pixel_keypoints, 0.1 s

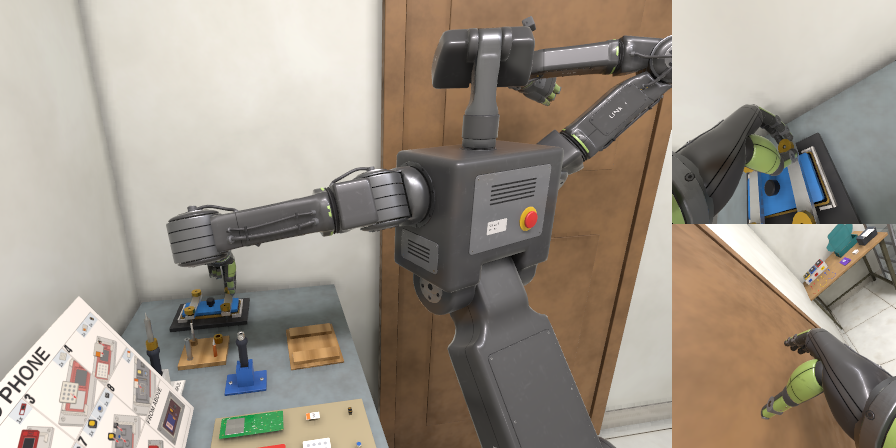R 516 -376 1065, 10 -18 98, 98 21 -6, 96, tips 15 -12 123, 21 106 124, 4 106 125, -13 107 122, -28 104 102. L -301 183 1125, 2 95 31, 25 30 -92, 14, tips 21 -33 124, 24 -61 125, 6 -64 125, -10 -42 57, -22 -41 51. Base. Camera 578, -2 -95 -32

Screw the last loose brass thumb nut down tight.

R708277500668284500711296500 L389536499393596504393591494t501500500i500501500m499501500r500501500l501501501 B500500500
